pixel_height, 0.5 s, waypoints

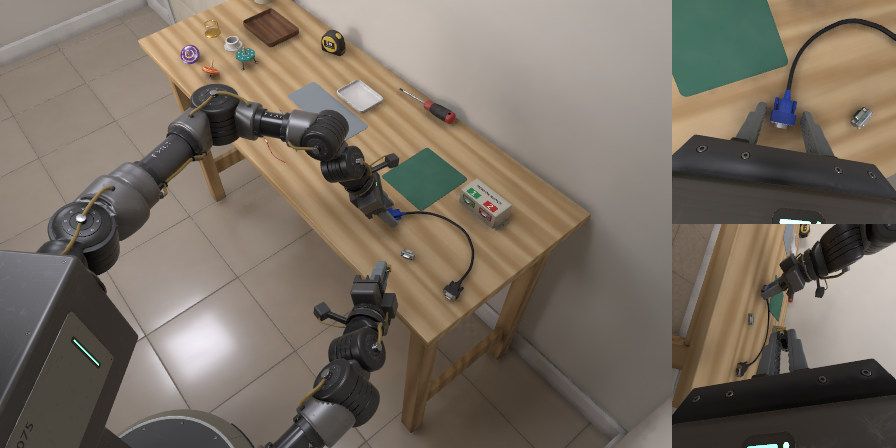R 34 916 578, 25 26 93, -18 -93 31, 12. L 66 1030 814, 49 87 5, 10 -1 -99, 49. Camera 1049, -5 79 61, 100 6 0

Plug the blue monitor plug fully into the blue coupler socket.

R381270133500500500488 L390211018500500500460
